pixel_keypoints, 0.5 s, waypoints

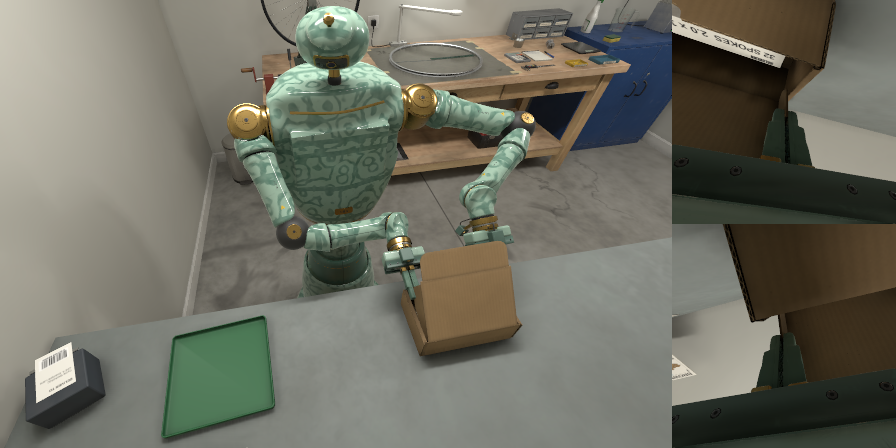R 203 181 813, 17 85 -50, 98 -15 8, 2. L 422 133 825, 20 97 -11, 97 -18 18, 2. Base. Camera 824, -3 -70 -72

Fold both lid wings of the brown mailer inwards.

R559546516572606508577604509 L647509518662574509656576512 B500500500
